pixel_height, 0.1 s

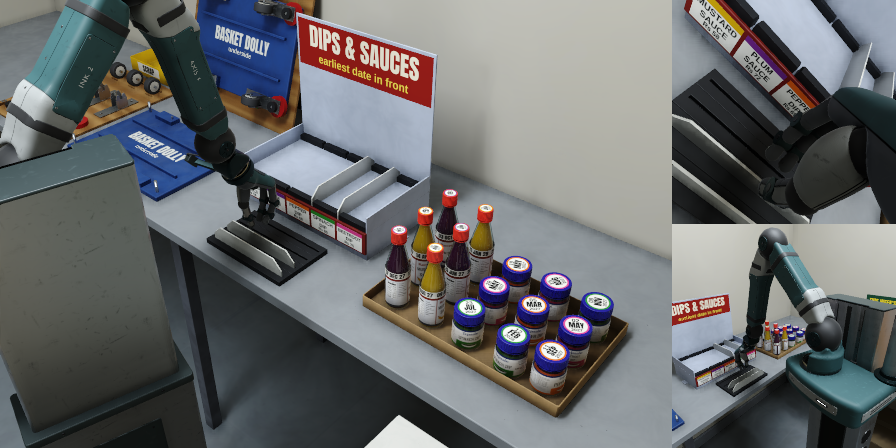R -188 877 1245, -6 99 -13, 67 14 73, 15, tips 15 32 124, 24 62 126, 7 62 126. Base. Camera 963, -2 58 81, 100 3 0

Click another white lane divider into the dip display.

R258230056500500500501t500501500i500500500m500500500 B500500500
